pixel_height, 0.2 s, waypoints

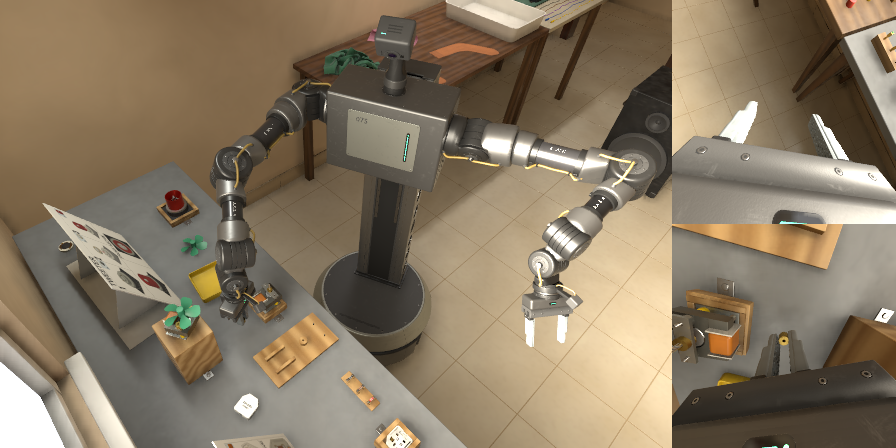R -254 1157 698, -1 100 0, -37 0 -93, 14. L 552 1061 585, 8 82 -57, -99 0 -13, 73. Base. Camera 1216, 1 73 68, 100 -1 0

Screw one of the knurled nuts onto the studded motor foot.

R248300094500484499487 L545338156501499500500 B500500500
